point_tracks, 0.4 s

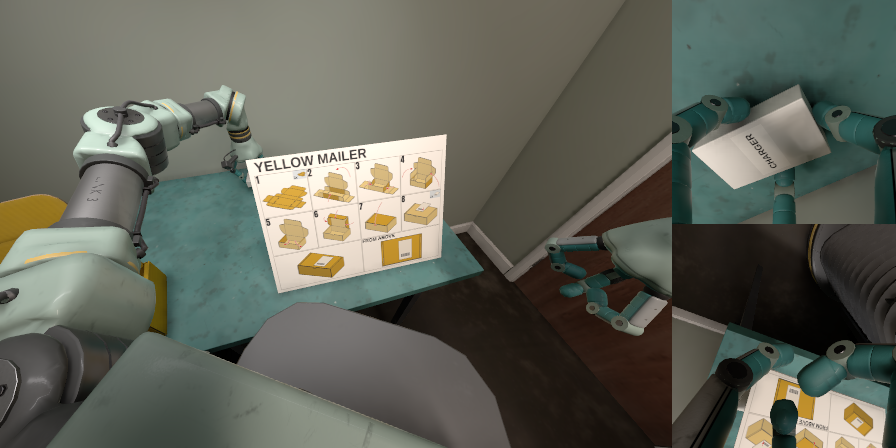R 363 102 347, -13 60 79, -97 10 -23, 9, tips 0 0 147, 16 10 109, -16 10 108. L -274 -156 764, -1 63 78, -98 14 -12, 54, tips 0 33 146, 33 -19 146, -31 -17 146. Base. Head 17 49. Camera 504, 0 -66 -75
0: (671.3, 249.8, 0.252)
1: (576.6, 287.6, 0.350)
2: (562.8, 290.8, 0.343)
3: (0.000, 0.000, 0.147)
4: (0.016, 0.010, 0.109)
5: (-0.016, 0.010, 0.108)
10: (243.6, 145.6, 0.670)
11: (243.4, 178.4, 0.759)
12: (265.7, 175.9, 0.768)
13: (0.000, 0.033, 0.146)
14: (0.033, -0.019, 0.146)
15: (-0.031, -0.017, 0.146)
base: (0.000, 0.000, 0.000)
head: (0.300, 0.851)

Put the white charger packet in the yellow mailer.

0: (671.5, 249.9, 0.252)
1: (576.7, 287.6, 0.350)
2: (562.9, 290.9, 0.343)
4: (0.015, 0.010, 0.109)
5: (-0.016, 0.009, 0.108)
10: (240.0, 136.5, 0.643)
11: (242.5, 171.4, 0.733)
12: (261.1, 169.4, 0.740)
13: (0.000, 0.025, 0.144)
14: (0.022, -0.013, 0.143)
15: (-0.019, -0.012, 0.143)
